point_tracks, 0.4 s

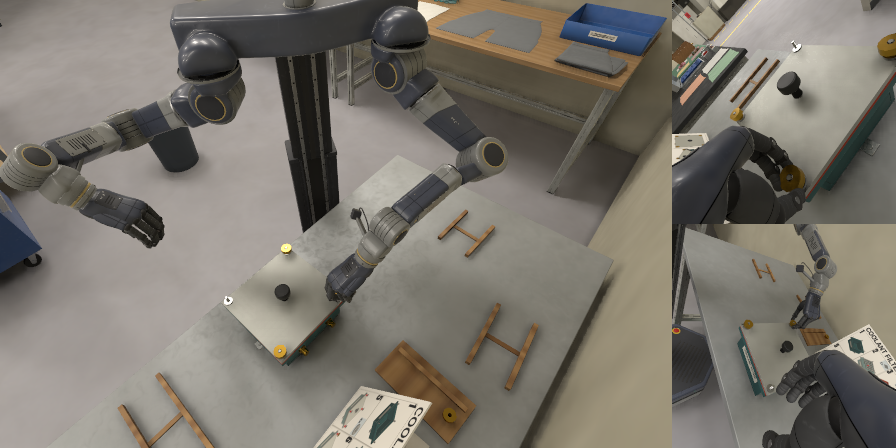R -432 20 792, 4 64 76, 100 1 -6, 40, tips 15 19 124, 21 74 126, 4 74 125, -13 75 122, -28 76 109. L 21 175 894, 6 66 75, 89 -38 26, 14, tips 23 -34 123, 23 -72 126, 5 -56 120, -10 -43 56, -22 -42 51. Base. Camera 916, -5 -65 -76
0: (117.2, 194.6, 0.700)
1: (132.0, 231.9, 0.794)
2: (157.4, 232.1, 0.790)
3: (0.015, 0.019, 0.124)
4: (0.021, 0.074, 0.126)
5: (0.004, 0.074, 0.125)
6: (-0.013, 0.075, 0.122)
7: (-0.028, 0.076, 0.109)
10: (340.9, 264.9, 0.803)
11: (349.1, 288.5, 0.898)
12: (337.3, 294.3, 0.889)
13: (0.023, -0.034, 0.123)
14: (0.023, -0.072, 0.126)
15: (0.005, -0.056, 0.120)
16: (-0.010, -0.043, 0.056)
17: (-0.022, -0.042, 0.051)
base: (0.000, 0.000, 0.000)

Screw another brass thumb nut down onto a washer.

0: (115.9, 193.9, 0.703)
1: (130.9, 231.3, 0.796)
2: (156.3, 231.4, 0.792)
5: (0.004, 0.073, 0.125)
7: (-0.028, 0.077, 0.109)
10: (338.7, 262.5, 0.805)
11: (344.1, 287.2, 0.899)
12: (337.1, 290.3, 0.894)
13: (0.021, -0.052, 0.116)
14: (0.022, -0.058, 0.123)
15: (0.006, -0.061, 0.122)
base: (0.000, 0.000, -0.001)
